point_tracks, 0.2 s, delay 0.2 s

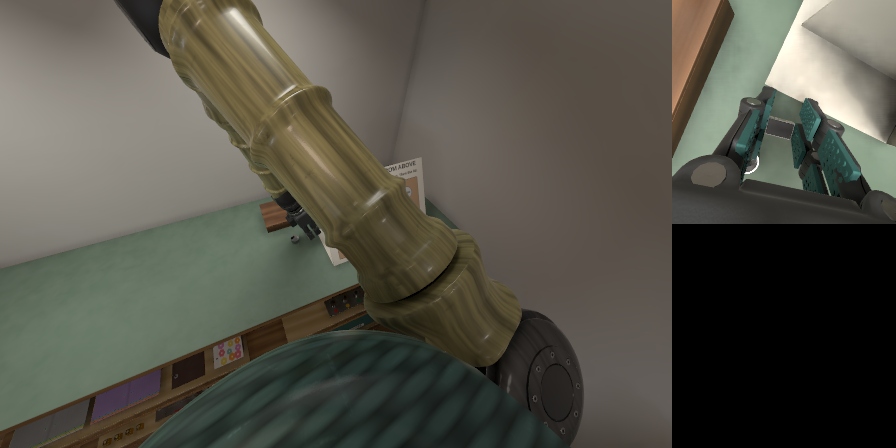R -95 24 890, 26 52 82, 55 61 -56, 29. Base. Head -33 48. Camera 726, 0 -67 -74
0: (298.4, 212.0, 0.792)
1: (307.4, 225.3, 0.904)
2: (313.6, 233.2, 0.876)
base: (0.000, 0.000, 0.000)
head: (-0.584, 0.832)

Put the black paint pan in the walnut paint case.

0: (304.6, 187.3, 0.837)
1: (314.3, 203.8, 0.944)
2: (317.9, 210.4, 0.918)
